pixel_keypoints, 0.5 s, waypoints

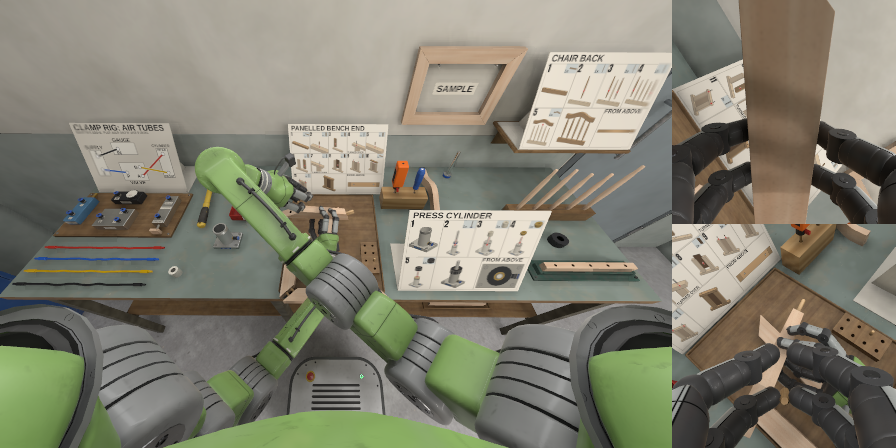R -97 -76 633, 45 9 89, 65 65 -40, 4, tips 19 -10 146, 18 10 147, -18 11 147, -18 -11 147. L -49 -34 782, -13 -88 45, 53 -44 -72, 37, tips 18 25 146, 18 -27 146, -18 -28 146, -18 25 145. Base. Head 0 54. Camera 780, 0 -59 -81

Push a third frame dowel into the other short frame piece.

R427455574457461556460466563t500500500i500500500m500498499r500502499 L489531500488480507482488493t500466484i501550471m501551472r501453471 B500500500 E500500
